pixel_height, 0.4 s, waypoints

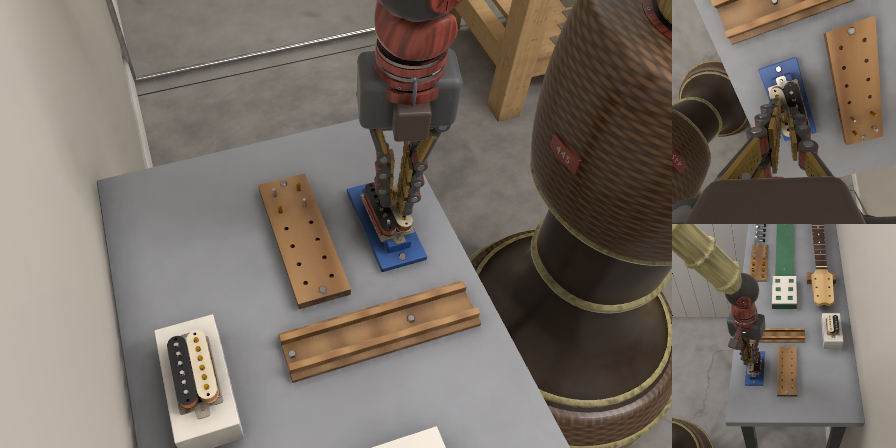R 66 581 480, 0 100 0, -100 0 -5, 9. Camera 644, 0 80 60, 100 0 0

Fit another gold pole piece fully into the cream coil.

R396188066498493500502
